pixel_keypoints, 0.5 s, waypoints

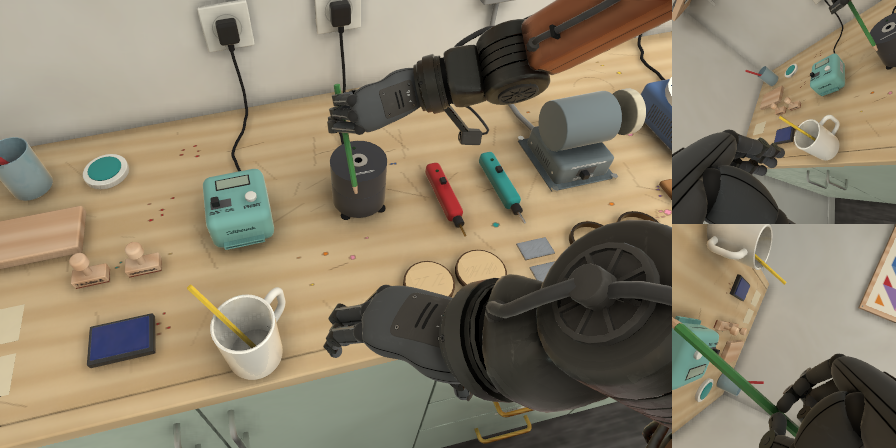R 3 -142 637, -62 -16 77, -73 49 -48, 0, tips 15 31 89, 16 46 91, 5 36 55, -8 30 52. L 54 105 391, 4 61 79, 85 40 -35, 81, tips 13 10 103, 18 -89 104, 3 -89 105, -11 -90 102. Camera 647, -4 -61 -79

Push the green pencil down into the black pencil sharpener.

R593320579520289528511300528t500501500i500498499m500500501r500500500 L581579500
